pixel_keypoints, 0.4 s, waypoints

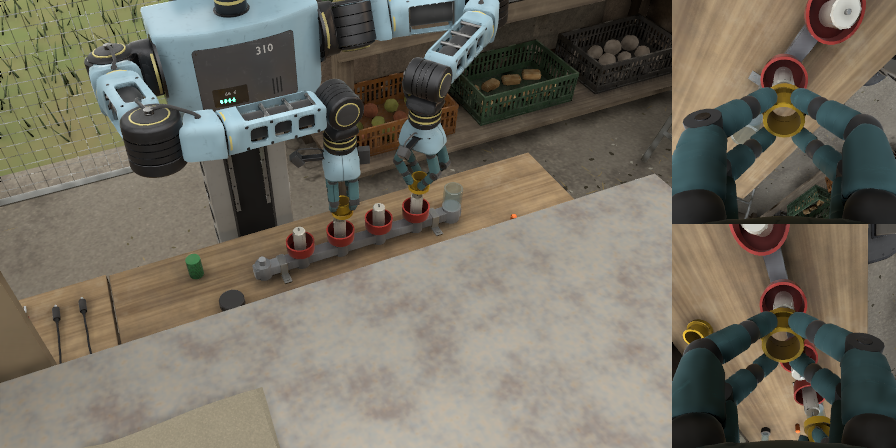R 12 -44 1232, 3 71 70, -11 -70 71, 8, tips 19 -12 130, 19 11 130, -19 12 130, -19 -13 130. L 167 -95 1275, 3 71 71, -84 -36 40, 10, tips 18 13 130, 19 -13 131, -19 -15 131, -19 15 130. Base. Camera 1783, -3 -71 -70

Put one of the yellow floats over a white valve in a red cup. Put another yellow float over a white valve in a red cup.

R500400509503478511501467506t500504498i500493498m500493498r500508497 L584366506576435503585441506t500495498i500509496m500508497r500492497 B500500500
